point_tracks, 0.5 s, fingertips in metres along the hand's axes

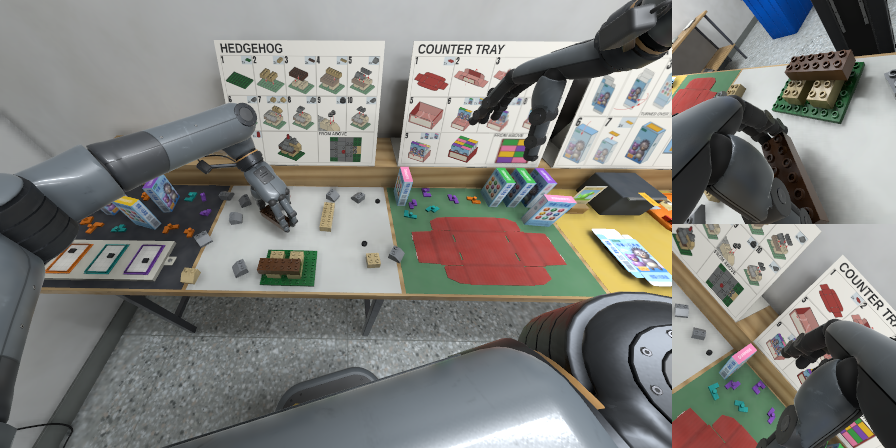R 280 -152 374, 0 64 77, -25 -75 62, 96, tips 17 -13 122, 29 106 123, 6 107 125, -18 107 121. L -165 -24 602, 0 63 78, -79 -48 39, 92, tips 16 7 124, 29 -103 125, 6 -101 125, -13 -40 61. Head -14 51. Camera 499, 0 -63 -77
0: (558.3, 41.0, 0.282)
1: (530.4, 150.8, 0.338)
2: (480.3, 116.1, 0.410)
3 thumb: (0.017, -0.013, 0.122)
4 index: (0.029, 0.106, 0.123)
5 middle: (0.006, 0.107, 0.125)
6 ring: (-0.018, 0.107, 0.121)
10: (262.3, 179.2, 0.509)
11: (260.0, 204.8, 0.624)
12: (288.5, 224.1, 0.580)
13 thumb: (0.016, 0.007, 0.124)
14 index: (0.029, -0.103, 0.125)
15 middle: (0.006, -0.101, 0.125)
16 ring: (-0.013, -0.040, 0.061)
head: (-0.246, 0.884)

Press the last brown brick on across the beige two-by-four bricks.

0: (558.5, 41.2, 0.281)
1: (530.5, 151.0, 0.338)
2: (480.4, 116.2, 0.410)
10: (262.3, 190.5, 0.433)
11: (255.8, 224.4, 0.533)
12: (294.4, 232.1, 0.520)
13 thumb: (0.017, -0.014, 0.127)
14 index: (0.028, -0.092, 0.127)
15 middle: (0.006, -0.093, 0.126)
16 ring: (-0.013, -0.041, 0.057)
